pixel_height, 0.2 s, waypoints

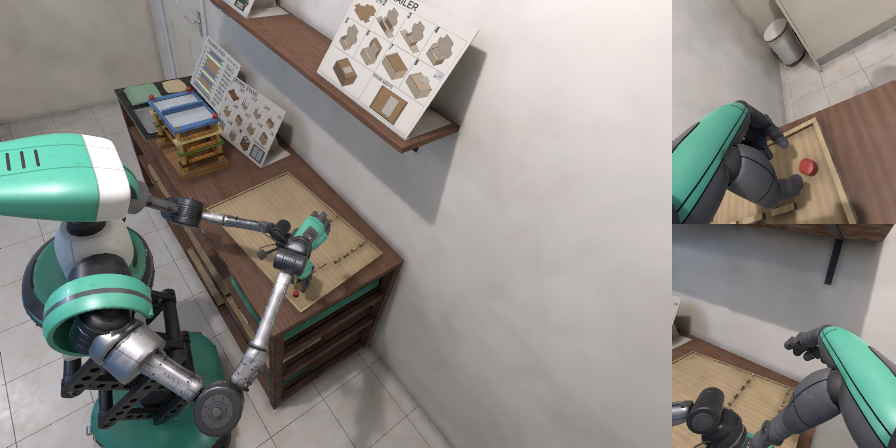R 4 799 728, -16 76 62, 63 -41 66, 96, tips 15 -12 123, 21 106 124, 4 106 125, -13 107 122, -28 104 102. L 1 1121 751, 0 100 -1, -77 1 64, 21, tips 15 -22 124, 15 -72 126, 6 -43 74, -10 -40 66, -21 -39 59. Base. Camera 1191, 9 72 69, 99 -12 0

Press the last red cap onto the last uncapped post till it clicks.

R302228393t500500500i500500500m500500500r500500500l500500500 L296290036500500500501t500499500i499500500m500499500r500500500l500501500
